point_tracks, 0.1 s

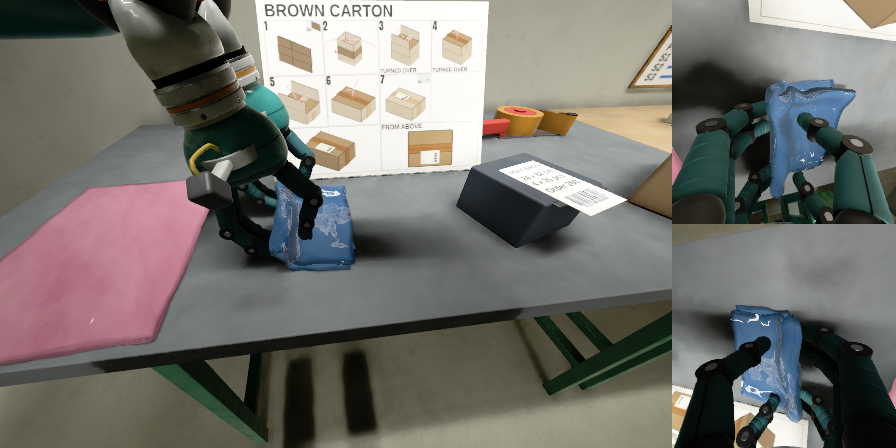R -62 13 292, 26 71 65, -96 28 8, 28, tips 0 -23 145, 12 22 146, -12 22 146. L -78 -50 369, 25 72 65, 96 -27 -7, 29, tips 0 24 145, 12 -22 147, -12 -22 147. Base. Head -7 40. Camera 235, 0 -76 -65
0: (231.4, 143.6, 0.214)
1: (303.1, 228.3, 0.290)
2: (266.2, 239.1, 0.294)
3: (0.000, -0.023, 0.145)
4: (0.012, 0.022, 0.146)
5: (-0.012, 0.022, 0.146)
10: (247.8, 112.7, 0.291)
11: (300.0, 186.9, 0.367)
12: (270.4, 195.6, 0.371)
13: (0.000, 0.024, 0.145)
14: (0.012, -0.022, 0.147)
15: (-0.012, -0.022, 0.147)
base: (0.000, 0.000, 0.000)
head: (-0.124, 0.705)

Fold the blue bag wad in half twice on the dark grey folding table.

0: (227.1, 135.7, 0.209)
1: (305.0, 223.0, 0.285)
2: (260.2, 236.2, 0.290)
3: (0.000, -0.029, 0.145)
4: (0.012, 0.027, 0.146)
5: (-0.012, 0.027, 0.146)
10: (245.5, 105.5, 0.286)
11: (301.5, 181.5, 0.362)
12: (266.3, 191.8, 0.366)
13: (0.000, 0.029, 0.145)
14: (0.012, -0.027, 0.147)
15: (-0.012, -0.028, 0.147)
head: (-0.122, 0.703)
